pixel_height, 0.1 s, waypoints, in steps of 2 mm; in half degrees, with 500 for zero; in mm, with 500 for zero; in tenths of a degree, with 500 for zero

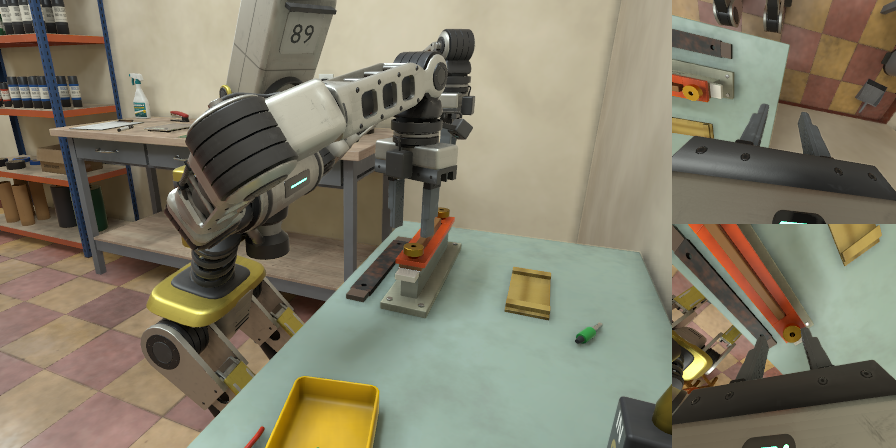R 110 226 627, 0 100 0, 68 0 -74, 47. L 237 179 953, 0 100 0, 44 0 90, 42. Base. Camera 1197, 0 34 94, 100 1 0

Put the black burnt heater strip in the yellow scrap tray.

R399210485500477500503 L447150509500500500500 B500500500
